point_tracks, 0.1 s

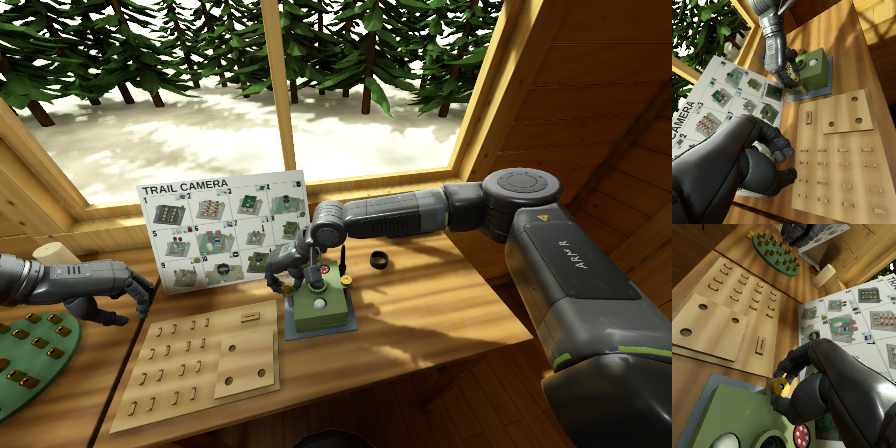R -118 152 563, -1 76 65, -100 -6 6, 18, tips 15 29 124, 25 62 125, 6 63 125, -10 41 56, -22 41 52. L -365 160 412, -1 76 65, -73 43 -53, 13, tips 15 -33 125, 24 -61 126, 7 -61 126, -10 -41 66, -22 -39 59. Base. Camera 565, 1 -76 -65
0: (278.9, 252.1, 0.485)
1: (294.2, 286.1, 0.562)
2: (278.7, 285.0, 0.564)
3: (0.015, 0.029, 0.124)
4: (0.025, 0.062, 0.125)
5: (0.006, 0.063, 0.125)
6: (-0.010, 0.041, 0.056)
7: (-0.022, 0.041, 0.052)
10: (83.3, 270.8, 0.334)
11: (118.5, 319.2, 0.403)
12: (140.6, 307.4, 0.420)
13: (0.015, -0.033, 0.125)
14: (0.024, -0.061, 0.126)
15: (0.007, -0.061, 0.126)
16: (-0.010, -0.041, 0.066)
17: (-0.022, -0.039, 0.059)
base: (0.000, 0.000, 0.000)

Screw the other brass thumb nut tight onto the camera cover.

0: (278.7, 252.0, 0.485)
1: (290.6, 287.2, 0.559)
2: (282.1, 284.0, 0.566)
3: (0.018, 0.057, 0.113)
4: (0.022, 0.049, 0.120)
5: (0.005, 0.049, 0.119)
6: (-0.010, 0.042, 0.056)
7: (-0.022, 0.041, 0.051)
10: (83.2, 270.7, 0.334)
11: (118.6, 319.0, 0.403)
12: (140.3, 307.4, 0.420)
17: (-0.021, -0.039, 0.059)
